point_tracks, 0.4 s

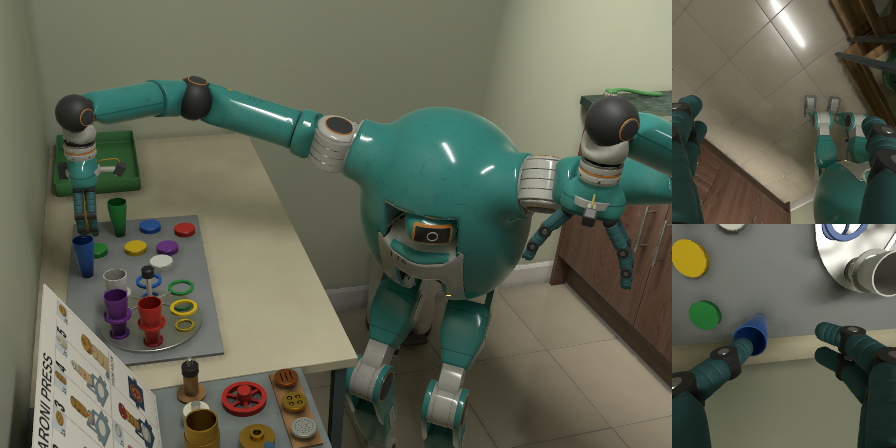R -503 -5 1536, -4 87 49, 22 48 -85, 51, tips 0 -35 146, 12 33 146, -12 34 147. L 374 62 1162, -5 87 48, -91 -24 34, 126, tips 0 75 145, 12 -74 147, -12 -74 147. Base. Camera 1692, 5 -87 -49
0: (81.8, 167.3, 1.477)
1: (90.2, 212.4, 1.566)
2: (88.0, 229.1, 1.505)
3: (0.000, -0.035, 0.146)
4: (0.012, 0.033, 0.146)
5: (-0.012, 0.034, 0.147)
10: (593.4, 193.6, 1.104)
11: (529.8, 250.9, 1.187)
12: (625.9, 275.2, 1.137)
13: (0.000, 0.075, 0.145)
14: (0.012, -0.074, 0.147)
15: (-0.012, -0.074, 0.147)
base: (0.000, 0.000, 0.000)

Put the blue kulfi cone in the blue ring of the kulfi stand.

0: (73.1, 172.1, 1.526)
1: (79.4, 215.5, 1.614)
2: (81.6, 231.7, 1.556)
4: (0.012, 0.034, 0.146)
5: (-0.012, 0.033, 0.147)
10: (593.3, 193.5, 1.104)
11: (529.8, 250.9, 1.188)
12: (626.0, 275.1, 1.137)
